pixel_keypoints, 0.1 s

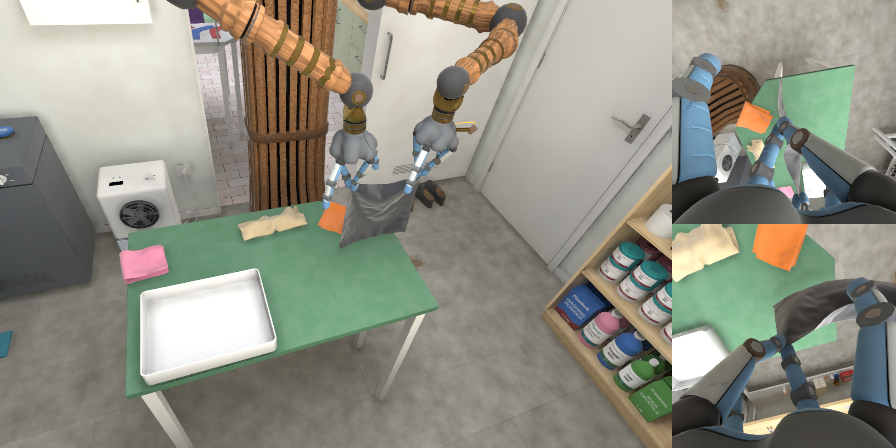R 47 -117 1100, 0 71 71, 77 45 -46, 0, tips 0 -10 182, 115 0 177, -1 6 182, -116 0 177. L 275 -165 1173, -9 70 70, 82 46 -35, 0, tips 0 -1 179, 116 0 177, -5 -12 184, -115 0 177. Base. Camera 1860, 9 -70 -70

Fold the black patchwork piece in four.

R522397487516447487522452487t500522486i500500500m501470482r500500500 L604378487595430488589426488t500484491i500500500m505533479r500500500 B500500500
